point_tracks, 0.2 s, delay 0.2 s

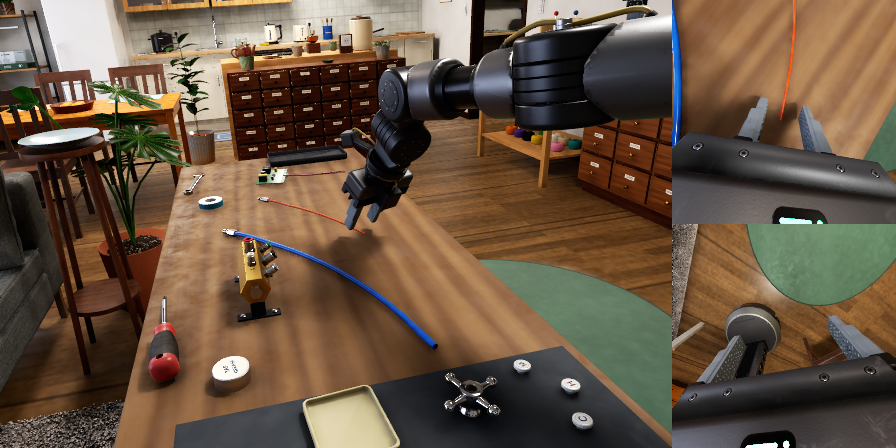R 609 -381 1029, 6 92 38, 54 -36 77, 110. L 48 -10 925, -25 62 74, 82 -27 50, 42. Camera 379, -6 -92 -38
0: (641.1, -27.3, 0.983)
1: (628.3, 40.1, 0.979)
2: (633.5, 35.5, 1.079)
10: (381.5, 172.0, 0.836)
11: (373.9, 213.1, 0.941)
12: (347.3, 221.8, 0.910)

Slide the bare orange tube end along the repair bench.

0: (641.3, -27.5, 0.983)
1: (628.5, 39.9, 0.979)
2: (633.8, 35.4, 1.078)
10: (380.6, 173.1, 0.839)
11: (373.0, 213.9, 0.943)
12: (346.4, 222.6, 0.912)
